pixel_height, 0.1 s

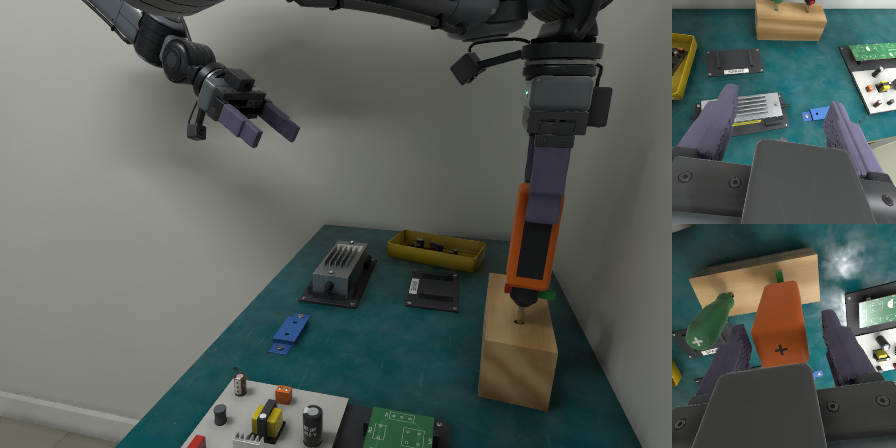R 213 116 462, 1 100 0, -32 0 -95, 66. L -97 79 725, 73 50 -47, -54 -1 -84, 80. Base. Camera 326, 0 30 95, 100 -2 0

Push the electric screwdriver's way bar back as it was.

R545163250500500500500 L272132247 B500500500
